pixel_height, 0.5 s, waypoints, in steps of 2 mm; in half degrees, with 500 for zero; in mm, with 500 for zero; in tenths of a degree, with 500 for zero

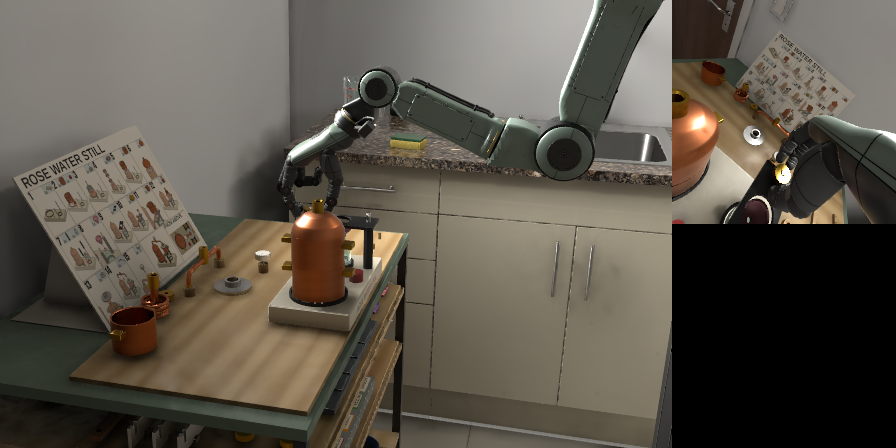R -43 488 1477, 0 100 0, -99 0 16, 36, tips 19 29 148, 31 83 150, 8 84 149, -13 48 79. Base. Camera 1504, 0 33 94, 100 -1 0

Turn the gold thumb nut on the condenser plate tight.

R310206508499422500499t500500500i500500500m500500500r500501499 B500500500
